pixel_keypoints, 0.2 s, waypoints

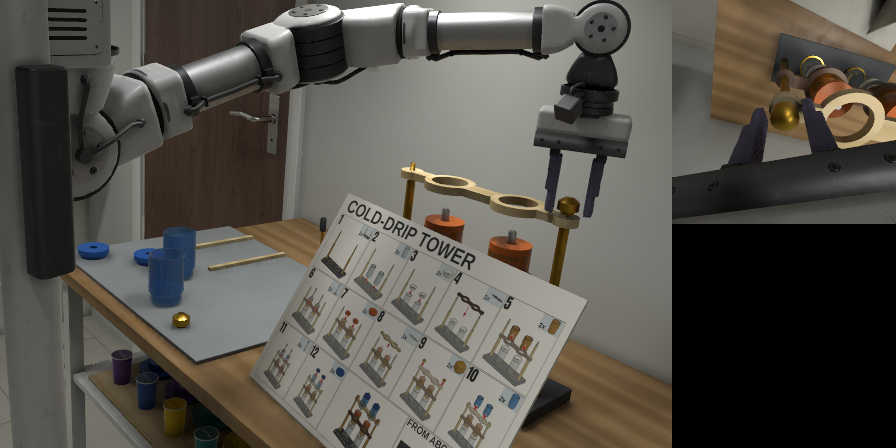R 304 -26 972, -8 95 30, -94 -17 30, 37. Base. Camera 548, 8 -95 -30

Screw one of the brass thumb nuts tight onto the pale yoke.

R747333501750469515710468485
